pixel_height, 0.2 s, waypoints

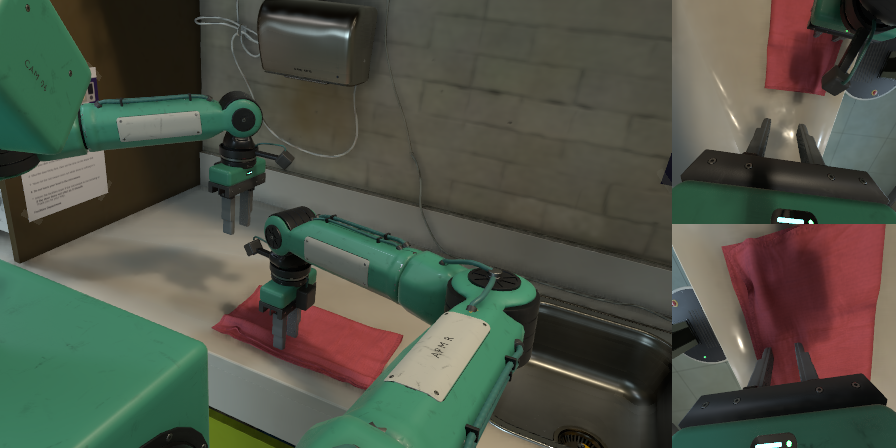R -40 590 787, -1 100 -1, 48 1 88, 32. L -152 440 923, -1 100 -2, -47 -3 -88, 38. Camera 606, 4 42 91, 100 -8 0

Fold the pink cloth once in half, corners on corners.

R286330026500500500501 L236222165500500500500
